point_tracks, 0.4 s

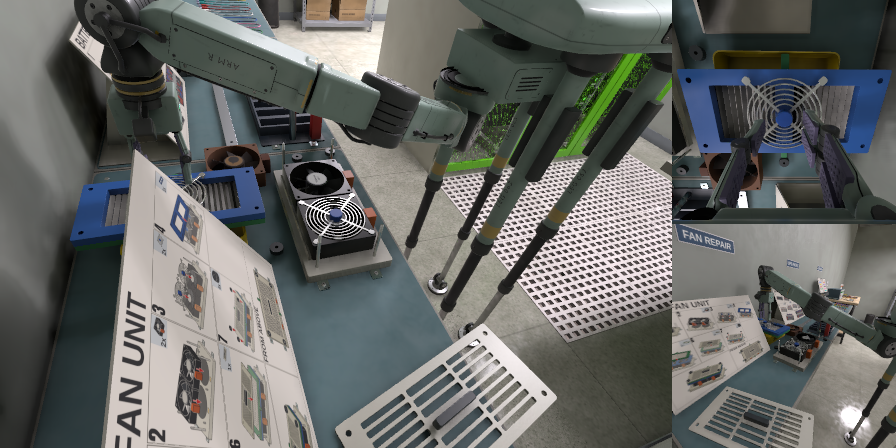R -283 -82 596, -10 71 70, -95 16 -29, 47. Base. Camera 513, 9 -71 -70
0: (146.7, 107.5, 0.512)
1: (187.6, 172.0, 0.605)
2: (144.6, 176.6, 0.586)
base: (0.000, 0.000, 0.000)

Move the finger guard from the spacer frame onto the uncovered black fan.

0: (147.5, 114.4, 0.517)
1: (185.3, 177.5, 0.609)
2: (148.1, 181.7, 0.593)
